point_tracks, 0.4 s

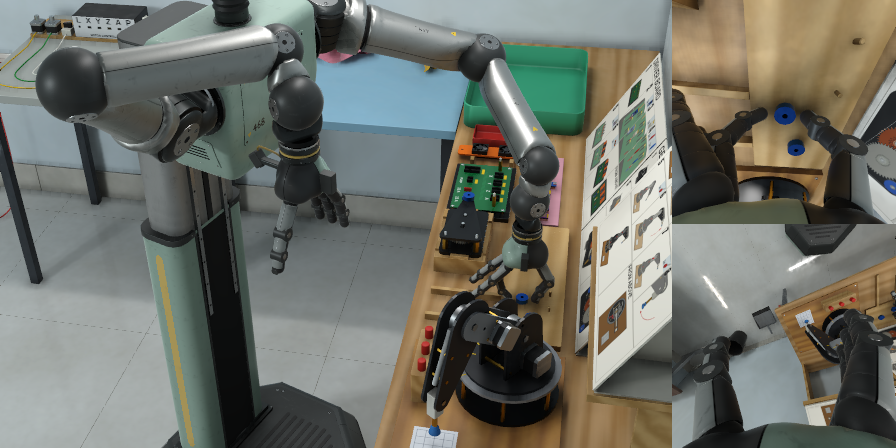R -46 21 1533, 4 82 57, 54 -50 68, 126, tips 0 -75 145, 23 74 147, 0 74 147, -23 74 147. L 387 148 2079, 4 83 56, 98 8 -19, 37, tips 0 28 145, 23 -103 129, 0 -27 146, -23 -99 133. Camera 1353, -4 -82 -57
0: (300.2, 170.3, 1.465)
1: (277.7, 261.8, 1.483)
2: (330.7, 213.4, 1.583)
3: (0.000, -0.075, 0.145)
4: (0.023, 0.074, 0.147)
5: (0.000, 0.074, 0.147)
6: (-0.023, 0.074, 0.147)
10: (524.8, 247.1, 2.012)
11: (534.8, 295.1, 2.074)
12: (506.9, 292.5, 2.085)
13: (0.000, 0.028, 0.145)
14: (0.023, -0.103, 0.129)
15: (0.000, -0.027, 0.146)
16: (-0.023, -0.099, 0.133)

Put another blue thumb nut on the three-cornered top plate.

0: (300.3, 170.4, 1.465)
1: (277.7, 261.9, 1.483)
2: (330.7, 213.5, 1.583)
10: (524.9, 246.6, 2.012)
11: (529.5, 294.2, 2.077)
12: (512.5, 292.6, 2.083)
13: (0.000, 0.016, 0.145)
14: (0.023, -0.102, 0.129)
15: (0.000, -0.014, 0.146)
16: (-0.023, -0.103, 0.129)
